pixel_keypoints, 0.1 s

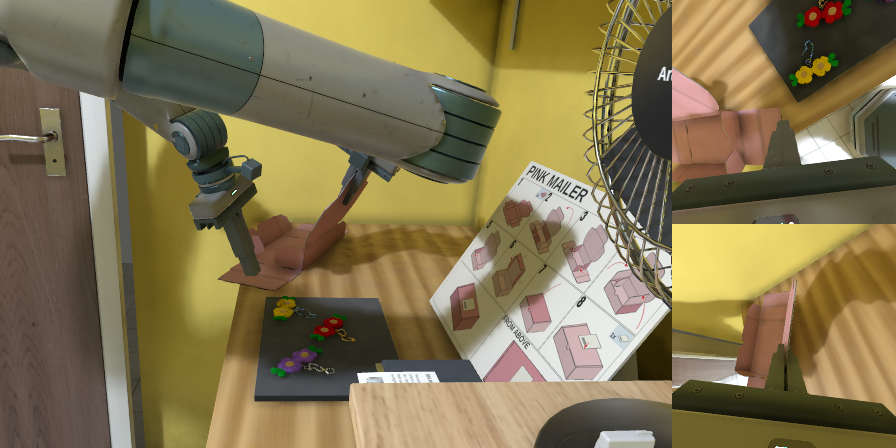R 20 -56 1085, -30 58 76, 80 59 -14, 2. L -152 79 969, 25 86 44, -35 51 -79, 0. Base. Camera 416, 5 -95 -30

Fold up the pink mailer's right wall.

R528399501506457500511463501 L392480494410572494416562494 B500500500
